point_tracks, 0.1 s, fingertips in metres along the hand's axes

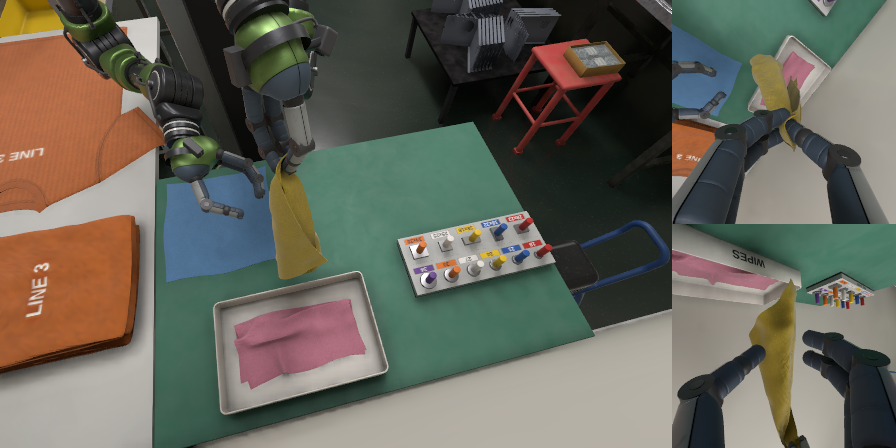R -161 -42 603, 75 65 12, 57 -73 38, 37, tips 0 -27 145, 12 27 146, -12 26 147. L -60 -78 402, 2 69 72, 66 54 -53, 0, tips 0 6 146, 12 -3 147, -12 -5 147. Base. Camera 707, 0 -46 -89
0: (192.1, 154.6, 0.588)
1: (235.0, 210.8, 0.592)
2: (256.1, 188.7, 0.613)
3 thumb: (0.000, -0.027, 0.145)
4 index: (0.012, 0.027, 0.146)
5 middle: (-0.012, 0.026, 0.147)
10: (268.7, 52.2, 0.316)
11: (289.9, 161.8, 0.397)
12: (280.3, 154.6, 0.408)
13 thumb: (0.000, 0.006, 0.146)
14 index: (0.012, -0.003, 0.147)
15 middle: (-0.012, -0.005, 0.147)
base: (0.000, 0.000, 0.000)

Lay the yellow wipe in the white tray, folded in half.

0: (204.4, 145.6, 0.590)
1: (241.1, 205.8, 0.594)
2: (264.3, 185.5, 0.614)
3 thumb: (0.000, -0.028, 0.145)
10: (256.8, 57.6, 0.314)
11: (281.9, 166.7, 0.394)
12: (271.7, 159.9, 0.405)
13 thumb: (0.000, -0.010, 0.137)
14 index: (0.012, 0.011, 0.141)
15 middle: (-0.012, 0.008, 0.141)
